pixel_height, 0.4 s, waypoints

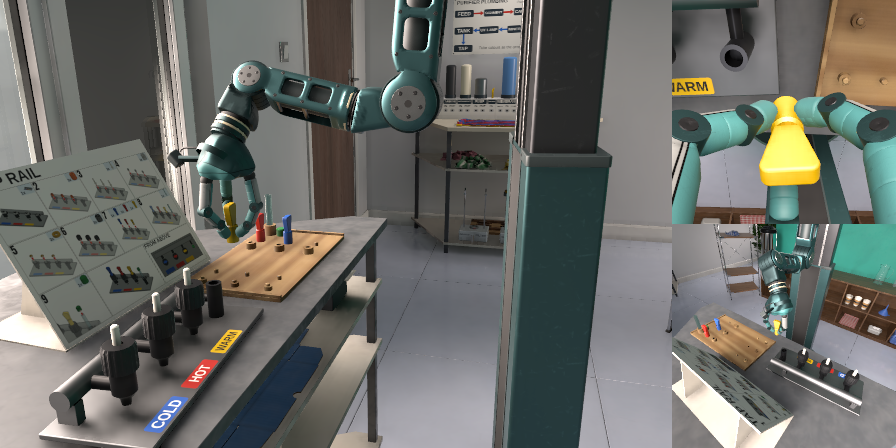R -184 287 943, 1 100 1, 70 -1 72, 12, tips 0 -13 151, 14 8 152, -12 7 151. Base. Camera 439, -1 29 96, 100 3 0

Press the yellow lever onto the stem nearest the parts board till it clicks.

R195233173500505501522t500531478i460477462m538478464 B500500500
